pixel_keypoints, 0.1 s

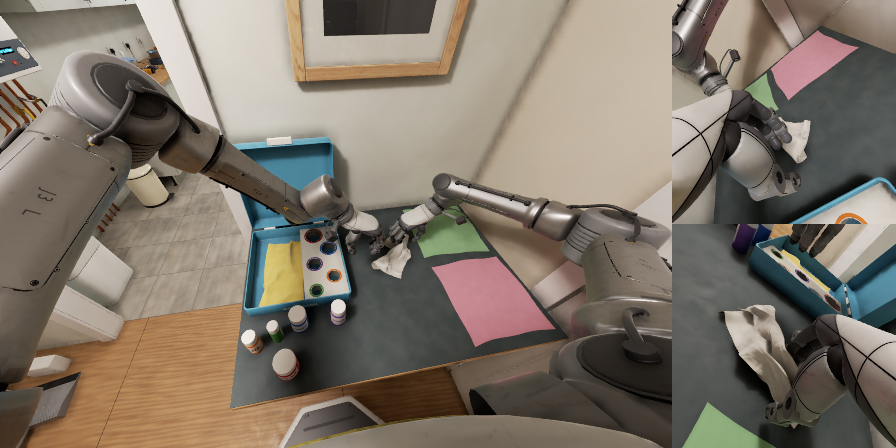R 253 63 812, -3 70 71, -99 10 -14, 51, tips 13 15 134, 24 82 135, 6 82 135, -11 82 131. L 80 76 654, 0 69 72, -99 12 -11, 40, tips 14 -23 134, 25 -78 135, 7 -79 135, -12 -80 131. Base. Head -12 46. Camera 661, 0 -69 -72

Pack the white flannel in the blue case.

R579482478577517480561520483t500505500i500500500m500500501r500499500 L530494500517539500534535499t500500500 B500500500
